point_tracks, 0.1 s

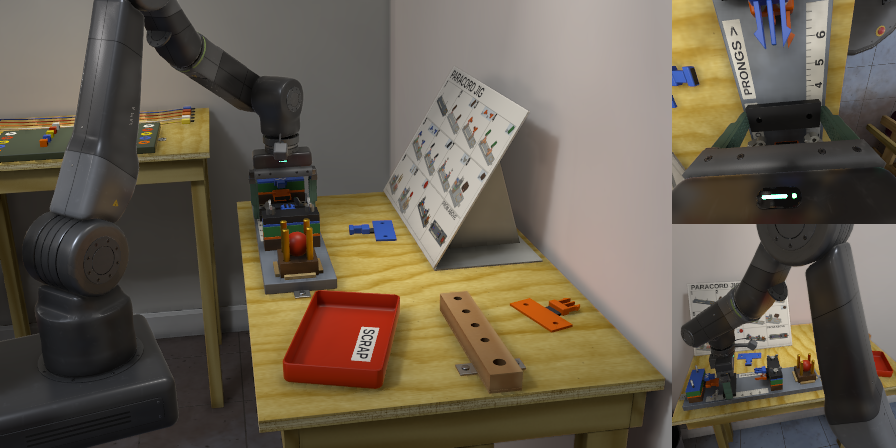R -101 -28 1591, 2 93 36, -99 7 -13, 99. Base. Camera 1395, -2 -93 -36
0: (280.7, 149.9, 1.548)
1: (313.6, 206.7, 1.598)
2: (253.2, 211.0, 1.583)
base: (0.000, 0.000, 0.000)

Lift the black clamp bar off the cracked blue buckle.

0: (280.2, 150.2, 1.548)
1: (316.0, 206.7, 1.600)
2: (250.2, 211.5, 1.583)
